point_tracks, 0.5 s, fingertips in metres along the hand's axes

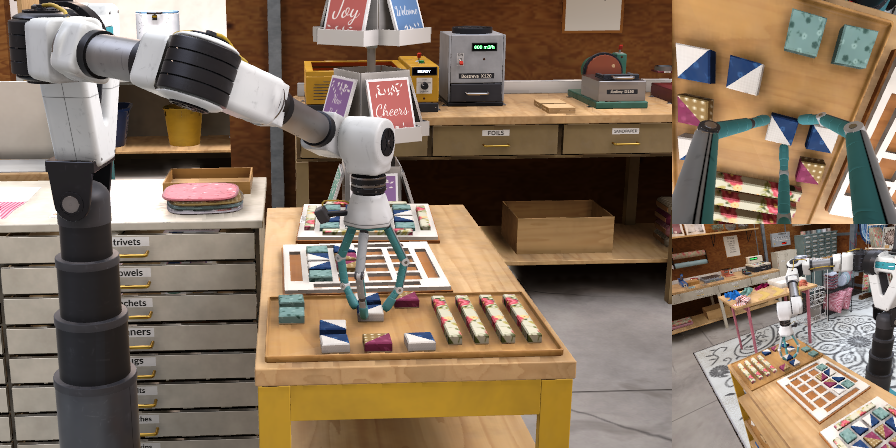R 56 143 1737, 1 97 25, 25 -25 94, 49, tips 0 -31 199, 27 16 200, -27 15 199. Base. Camera 605, -1 -97 -25
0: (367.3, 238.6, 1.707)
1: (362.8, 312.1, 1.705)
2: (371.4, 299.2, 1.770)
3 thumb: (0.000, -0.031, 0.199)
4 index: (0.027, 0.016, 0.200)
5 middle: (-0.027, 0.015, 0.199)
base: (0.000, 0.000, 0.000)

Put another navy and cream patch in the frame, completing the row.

0: (366.8, 216.5, 1.705)
1: (363.3, 288.7, 1.709)
2: (370.0, 279.2, 1.760)
3 thumb: (0.000, -0.027, 0.198)
4 index: (0.020, 0.012, 0.198)
5 middle: (-0.020, 0.012, 0.198)
